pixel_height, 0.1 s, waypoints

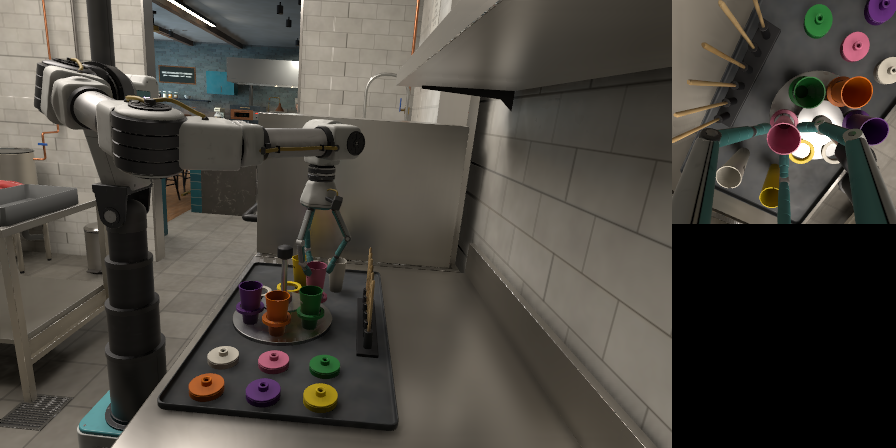R -24 343 863, 0 100 0, -100 0 5, 43, tips 0 -28 200, 25 14 199, -23 14 199. Base. Camera 462, 2 26 96, 100 -6 0

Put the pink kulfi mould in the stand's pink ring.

R315278091501500500487t500505499i493497498m507496499 B500500500
